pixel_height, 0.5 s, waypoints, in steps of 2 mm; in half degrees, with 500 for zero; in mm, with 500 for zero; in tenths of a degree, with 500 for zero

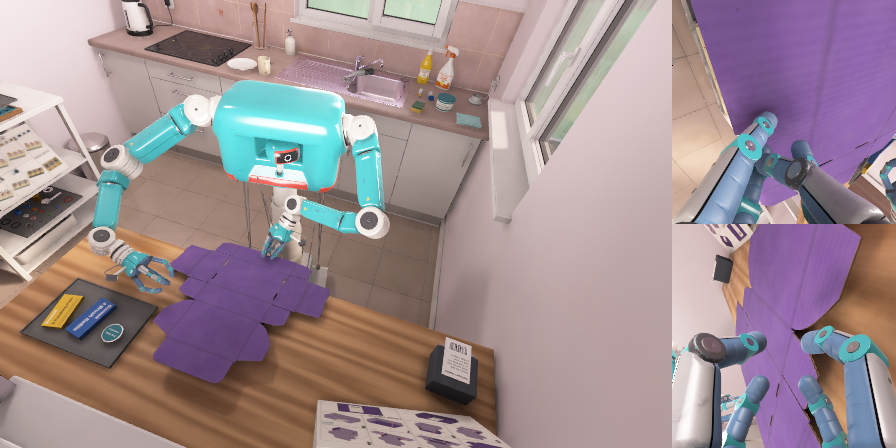R -440 888 562, 85 40 -35, -19 84 50, 39, tips 0 -27 123, 26 0 123, 0 26 123, -26 0 123. L -155 968 753, -44 77 -47, 44 -27 -86, 0, tips 0 -19 113, 17 0 131, 0 -24 131, -18 0 131. Base. Camera 1840, 7 72 69, 100 -10 0

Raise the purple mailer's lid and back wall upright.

R163281476500500500501t500500500i500500500m500500500r500500500 L267258426500500500500t500497497i502500500m500505498r500500500 B500500500
